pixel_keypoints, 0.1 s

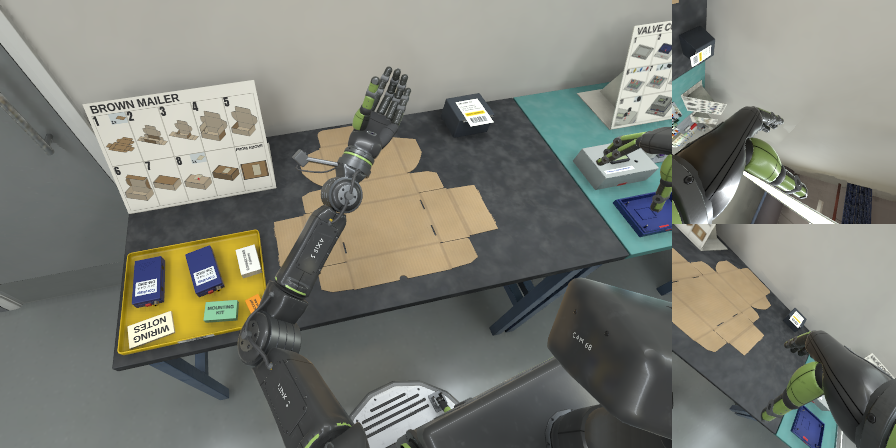R 529 -77 655, 1 55 84, -40 -77 50, 96, tips 15 -12 123, 21 106 124, 4 106 125, -13 107 122, -28 104 102. L 85 -261 655, 27 -78 -57, -35 47 -81, 96, tips 15 12 123, 21 -106 124, 4 -106 125, -13 -107 122, -28 -104 102. Base. Camera 848, -1 -54 -84

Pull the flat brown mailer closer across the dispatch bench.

R843359500 L520379516501301530524275512t500500500 B500500500
